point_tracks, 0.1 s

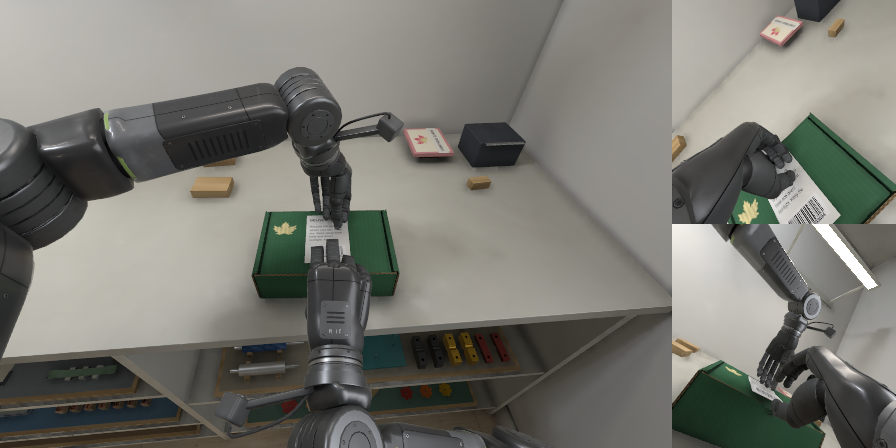R -17 66 440, -3 -22 98, 6 -97 -22, 23, tips 15 27 124, 24 66 125, 6 66 126, -10 41 66, -21 39 60. L 6 -10 532, 4 90 43, -19 43 -88, 10, tips 15 -35 124, 21 -59 125, 4 -59 125, -12 -59 121, -28 -62 109. Base. Head 0 36. Camera 1276, 0 -71 -70
0: (323.3, 307.3, 0.323)
1: (323.1, 280.8, 0.445)
2: (324.5, 253.3, 0.435)
3: (0.015, 0.027, 0.124)
4: (0.024, 0.066, 0.125)
5: (0.006, 0.066, 0.126)
6: (-0.010, 0.041, 0.066)
7: (-0.021, 0.039, 0.060)
10: (336.0, 150.5, 0.481)
11: (336.9, 221.0, 0.519)
12: (339.9, 214.2, 0.545)
13: (0.015, -0.035, 0.124)
14: (0.021, -0.059, 0.125)
15: (0.004, -0.059, 0.125)
16: (-0.012, -0.059, 0.121)
17: (-0.028, -0.062, 0.109)
base: (0.000, 0.000, 0.000)
head: (-0.001, 0.630)

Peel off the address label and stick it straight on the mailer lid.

0: (323.4, 315.2, 0.316)
1: (323.4, 286.0, 0.438)
2: (324.8, 258.6, 0.428)
3: (0.015, 0.028, 0.124)
4: (0.024, 0.065, 0.125)
10: (335.6, 153.1, 0.485)
11: (335.9, 223.8, 0.520)
12: (339.6, 215.5, 0.552)
13: (0.015, -0.035, 0.125)
14: (0.021, -0.066, 0.127)
15: (0.004, -0.066, 0.128)
17: (-0.027, -0.062, 0.109)
head: (0.001, 0.629)
